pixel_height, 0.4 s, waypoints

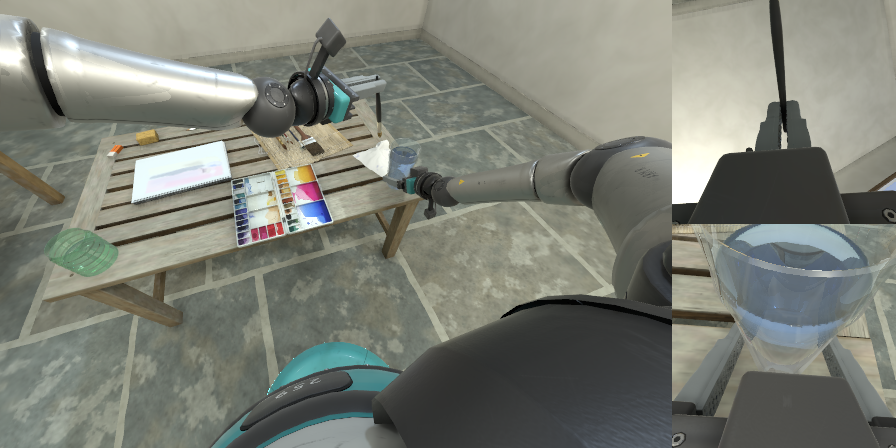R 194 525 545, -26 55 79, 95 0 31, 70. L 72 206 450, 70 19 69, -66 -22 72, 5. Camera 567, 0 82 57, 100 0 0

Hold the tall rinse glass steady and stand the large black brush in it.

R397175043500500500486 L399080359485488481495
